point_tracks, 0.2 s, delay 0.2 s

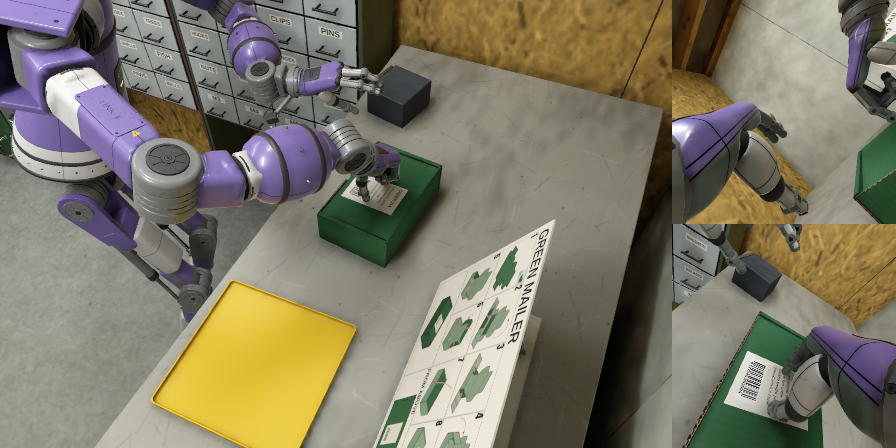R 78 -73 1116, 4 64 77, 65 -61 46, 25, tips 15 19 124, 15 75 125, 6 44 74, -10 40 66. L 60 -264 1176, 88 31 35, -45 30 84, 84, tips 15 3 125, 24 -96 126, 6 -97 126, -10 -40 66. Base. Camera 914, -5 -63 -77
0: (374.7, 141.9, 1.024)
1: (367.0, 193.1, 1.106)
2: (380.8, 180.3, 1.127)
3: (0.015, 0.019, 0.124)
4: (0.015, 0.075, 0.125)
5: (0.006, 0.044, 0.074)
6: (-0.010, 0.040, 0.066)
10: (312.7, 75.0, 1.134)
11: (351.9, 109.8, 1.220)
12: (376.1, 85.5, 1.132)
13: (0.015, 0.003, 0.125)
14: (0.024, -0.096, 0.126)
15: (0.006, -0.097, 0.126)
16: (-0.010, -0.040, 0.066)
base: (0.000, 0.000, 0.000)

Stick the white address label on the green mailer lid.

0: (374.2, 145.7, 1.031)
1: (366.9, 196.3, 1.114)
2: (380.5, 183.5, 1.134)
3: (0.015, 0.019, 0.125)
10: (312.6, 75.1, 1.134)
11: (351.8, 109.8, 1.220)
12: (376.0, 85.6, 1.132)
